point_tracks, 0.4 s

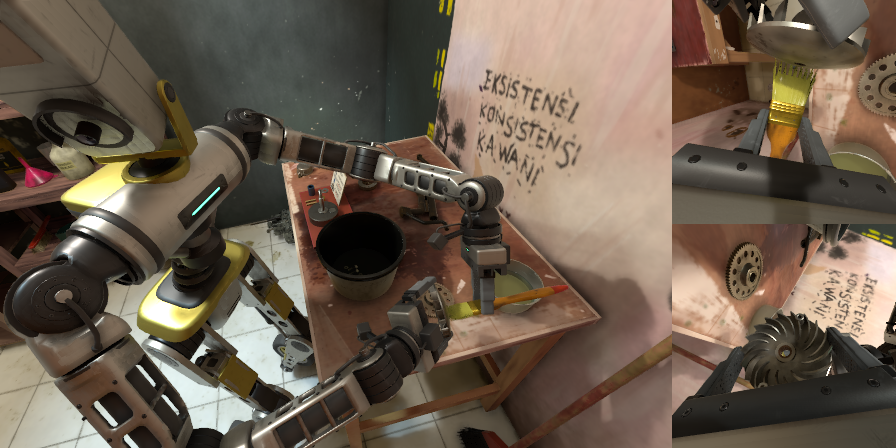R 201 168 601, 67 -29 69, -32 -94 -9, 106. L 282 149 584, 12 98 19, 14 -20 97, 40. Base. Camera 1474, -9 -72 -69
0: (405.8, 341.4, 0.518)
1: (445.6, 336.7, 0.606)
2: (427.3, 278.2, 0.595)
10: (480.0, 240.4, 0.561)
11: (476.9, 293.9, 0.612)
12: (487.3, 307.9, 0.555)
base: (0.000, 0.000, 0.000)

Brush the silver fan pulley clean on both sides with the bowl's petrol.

0: (406.3, 340.9, 0.519)
1: (445.7, 333.8, 0.606)
2: (428.6, 280.0, 0.595)
10: (478.1, 239.9, 0.569)
11: (475.6, 293.9, 0.616)
12: (483.9, 305.3, 0.567)
